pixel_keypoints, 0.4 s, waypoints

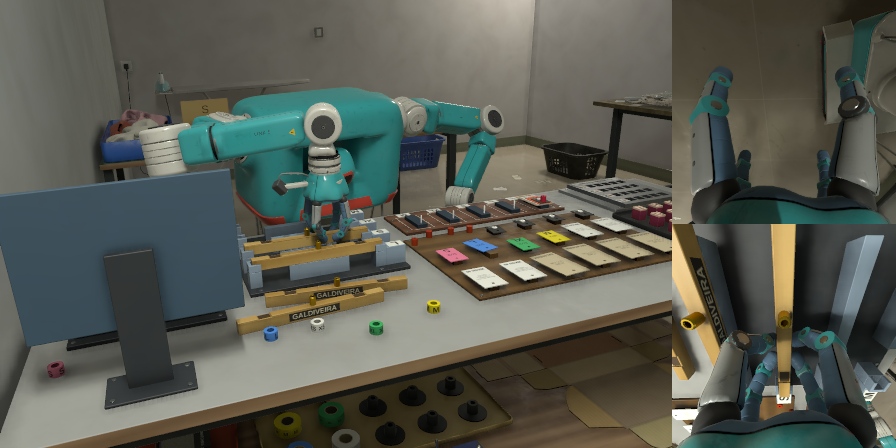R -16 20 1065, 4 94 35, 45 -33 83, 18, tips 0 -15 121, 16 0 121, 0 16 122, -16 0 122. L 377 124 1718, 4 94 33, -46 31 -83, 126, tips 0 73 123, 73 0 123, 0 -73 123, -73 0 123. Base. Camera 1241, -4 -94 -33

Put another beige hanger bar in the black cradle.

R488424500487517504494510496t500499500i499500500m500499500r501500500 L621504500613572499626546500 B500500500
